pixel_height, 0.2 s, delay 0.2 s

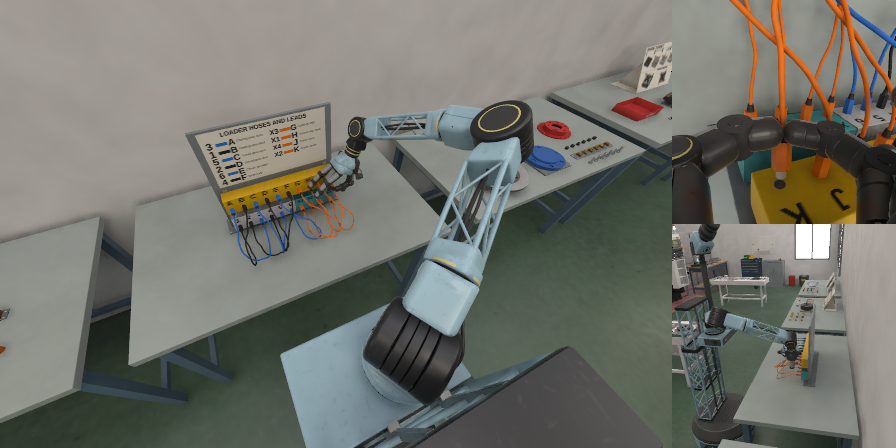R -9 761 790, -38 91 -19, -81 -42 -41, 0, tips 0 -13 158, 30 97 175, 0 9 160, -30 99 175. Base. Camera 915, 0 78 62, 100 0 0

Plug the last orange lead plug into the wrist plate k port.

R332187152498498503500t500510494i500498501m500484490r500496502 B500500500
